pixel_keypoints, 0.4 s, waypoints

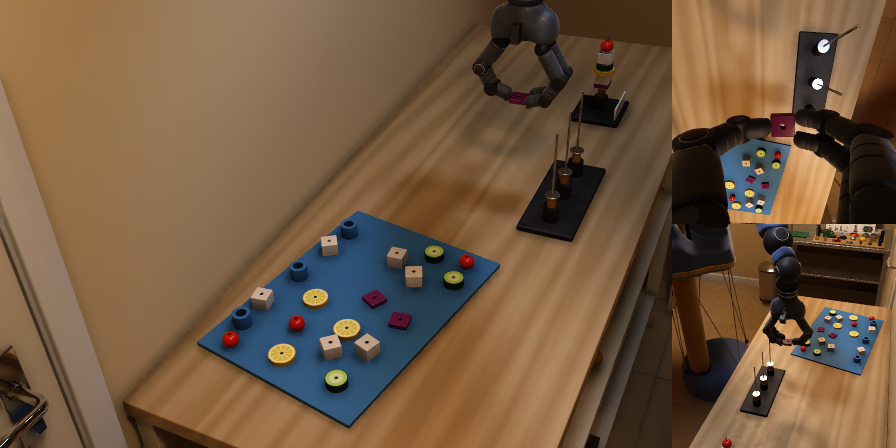R 315 -212 1429, 8 81 58, 88 22 -43, 26, tips 0 -26 158, 15 22 160, -15 23 160. Base. Camera 897, -8 -81 -58

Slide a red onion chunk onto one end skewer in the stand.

R725193520708289518731294519t500502499i500499500m500498499 B500500500
